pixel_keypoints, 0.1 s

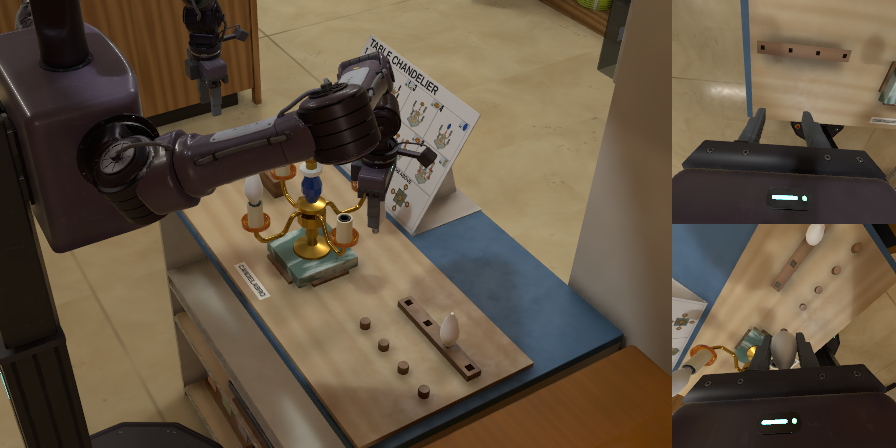R 73 -18 1594, 0 78 63, -25 61 -76, 33. L -277 -265 1948, -1 78 62, 51 54 -67, 52. Base. Camera 2022, 1 -78 -62

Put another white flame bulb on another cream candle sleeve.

R522372500521450492520460507 L370247500 B500500500
